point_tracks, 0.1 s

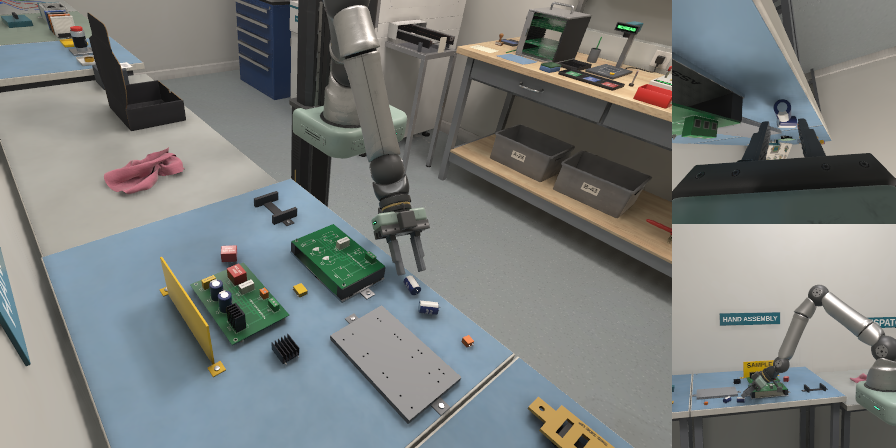R 159 93 891, 20 96 -20, 95 -14 30, 37. Base. Camera 1485, 7 -80 -59
0: (397.2, 212.9, 0.914)
1: (398.1, 269.6, 0.882)
2: (422.3, 265.0, 0.899)
base: (0.000, 0.000, 0.000)

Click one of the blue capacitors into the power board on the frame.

0: (396.9, 216.7, 0.915)
1: (398.1, 273.5, 0.883)
2: (422.3, 268.6, 0.900)
